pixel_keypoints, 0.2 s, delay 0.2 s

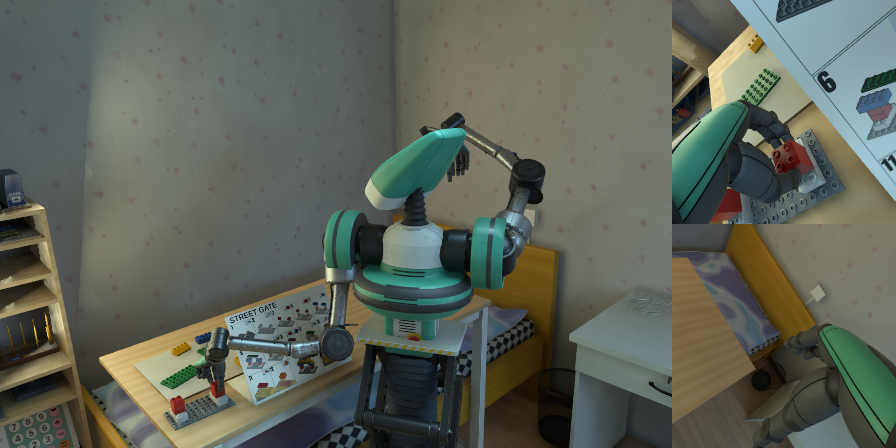R 419 -174 1937, 4 96 27, 36 -27 90, 96, tips 15 -12 123, 21 106 124, 4 106 125, -13 107 122, -28 104 102. L -364 493 1653, 6 96 28, 58 20 -79, 27, tips 15 -26 124, 24 -68 125, 7 -68 125, -10 -43 56, -22 -42 51. Base. Camera 971, -4 -96 -27

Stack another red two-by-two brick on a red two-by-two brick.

R614377500611431500616422500 L377686500385744498377732502t500504500i500497500m500497500r500500500l501501501 B500500500
